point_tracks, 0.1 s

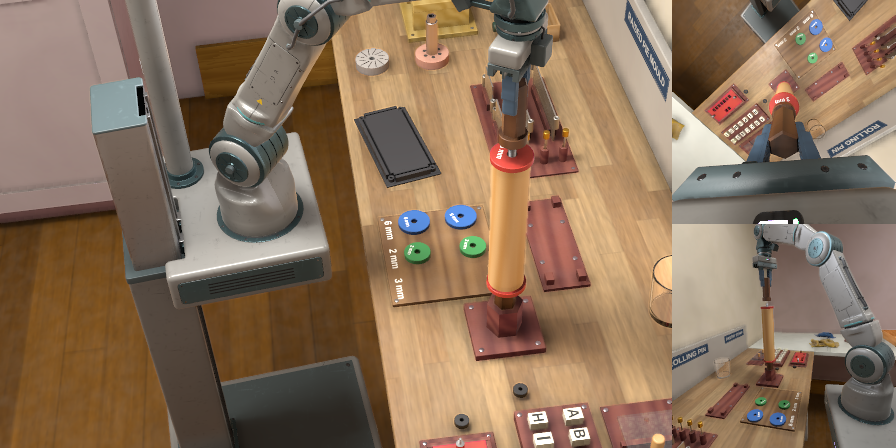R 260 -182 1578, 7 71 70, 47 -64 60, 31. Base. Camera 1520, -8 -71 -70
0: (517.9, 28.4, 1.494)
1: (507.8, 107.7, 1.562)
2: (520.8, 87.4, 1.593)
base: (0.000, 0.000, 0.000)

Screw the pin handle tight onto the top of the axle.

0: (517.9, 30.3, 1.496)
1: (511.7, 103.1, 1.574)
2: (516.8, 95.2, 1.586)
